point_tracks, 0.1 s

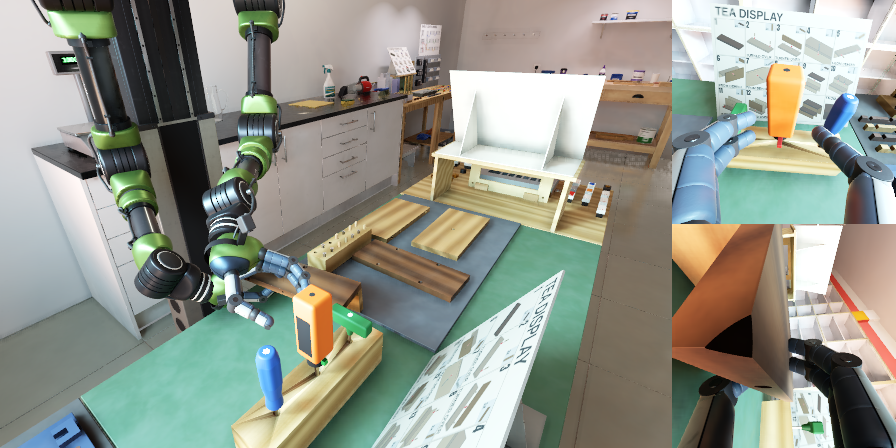R -131 116 788, 93 -19 30, -4 -89 -46, 8, tips 0 -15 144, 12 11 145, -12 10 144. L -78 121 532, 73 61 -32, -62 38 -69, 61, tips 0 40 146, 12 -39 146, -12 -39 147. Base. Camera 534, -1 -89 -46
0: (221.2, 288.4, 0.752)
1: (277.2, 280.1, 0.794)
2: (275.8, 269.9, 0.782)
3: (0.000, -0.015, 0.144)
4: (0.012, 0.011, 0.145)
5: (-0.012, 0.010, 0.144)
10: (233.3, 252.4, 0.571)
11: (263.1, 317.9, 0.504)
12: (302.0, 289.2, 0.560)
13: (0.000, 0.040, 0.146)
14: (0.012, -0.039, 0.146)
15: (-0.012, -0.039, 0.147)
base: (0.000, 0.000, 0.000)

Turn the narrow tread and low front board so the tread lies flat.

0: (222.4, 291.3, 0.742)
1: (277.3, 278.9, 0.794)
2: (276.5, 271.7, 0.785)
3: (0.000, 0.023, 0.120)
4: (0.012, -0.021, 0.126)
5: (-0.012, -0.025, 0.122)
10: (233.3, 252.2, 0.571)
11: (263.1, 317.6, 0.505)
12: (302.0, 288.9, 0.561)
14: (0.012, -0.039, 0.147)
